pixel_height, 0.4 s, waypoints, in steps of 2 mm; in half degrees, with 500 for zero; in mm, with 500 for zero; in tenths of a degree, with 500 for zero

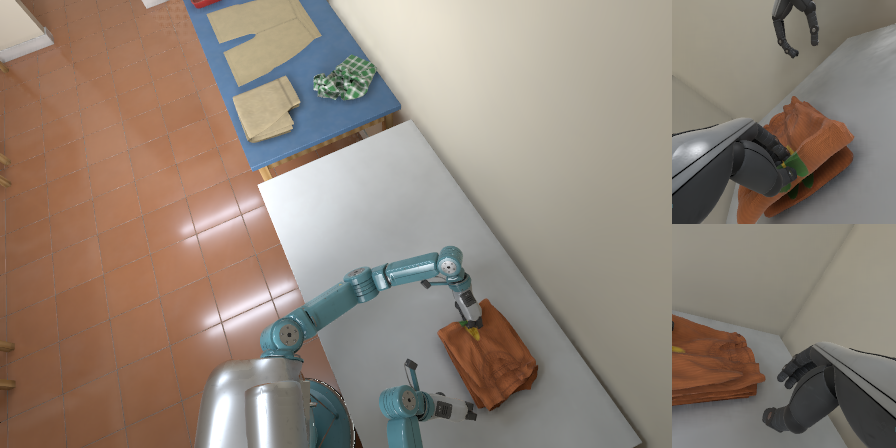R 166 1166 62, 23 96 14, 92 -17 -34, 41, tips 15 19 124, 21 75 126, 4 75 126. L 246 1248 295, 10 98 -15, -47 18 86, 2, tips 16 -41 122, 21 -59 126, 4 -57 124. Base. Camera 2118, -11 88 46, 99 12 0

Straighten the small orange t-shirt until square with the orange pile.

R453402476500500500501t500499500i500500500m500500500 L465319434500500500498t504469483i498526487m500511495 B500500500
